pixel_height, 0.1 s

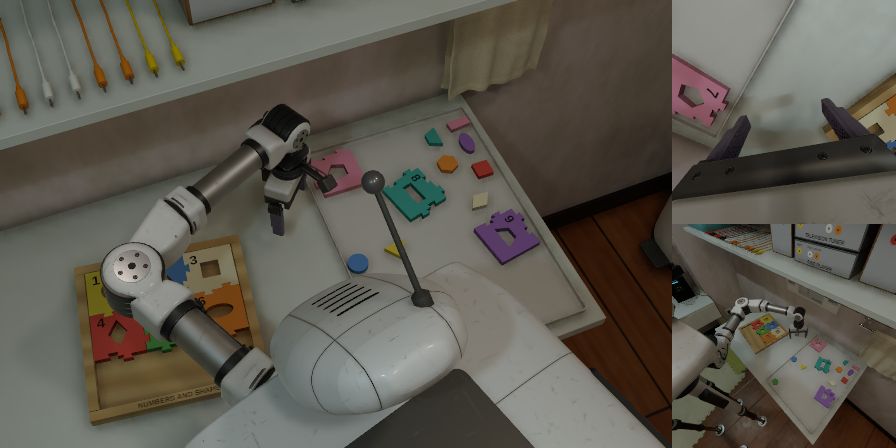R -79 1356 960, -1 100 0, -34 0 -94, 100. Base. Camera 1426, 0 83 56, 100 -1 0

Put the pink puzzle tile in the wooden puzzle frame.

R309184068501466500500 B500500500
